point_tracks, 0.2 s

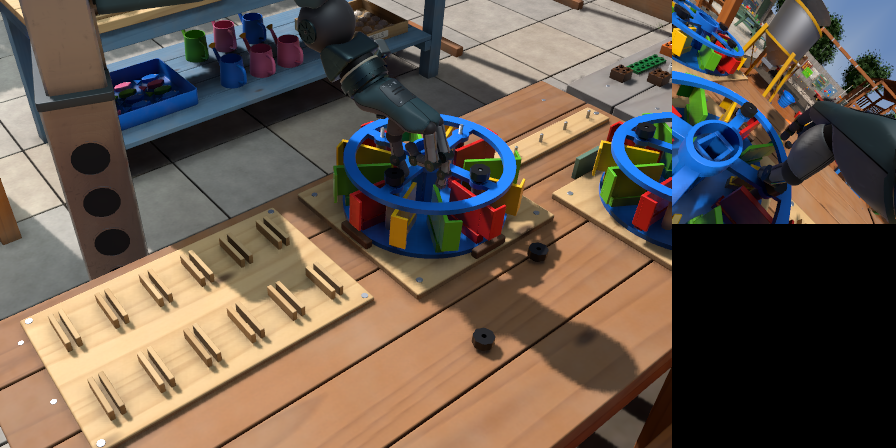R 116 -67 967, 19 86 48, 70 22 -67, 35, tips 21 10 125, 15 77 125, 6 43 74. Base. Camera 680, 0 -77 -64
0: (408.9, 89.6, 0.909)
1: (405.2, 170.1, 0.986)
2: (437.3, 177.4, 0.948)
3: (0.021, 0.010, 0.125)
4: (0.015, 0.077, 0.125)
5: (0.006, 0.043, 0.074)
base: (0.000, 0.000, 0.000)

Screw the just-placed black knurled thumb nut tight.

0: (407.8, 95.0, 0.899)
1: (406.5, 176.6, 0.972)
2: (433.3, 183.4, 0.940)
3: (0.017, 0.019, 0.125)
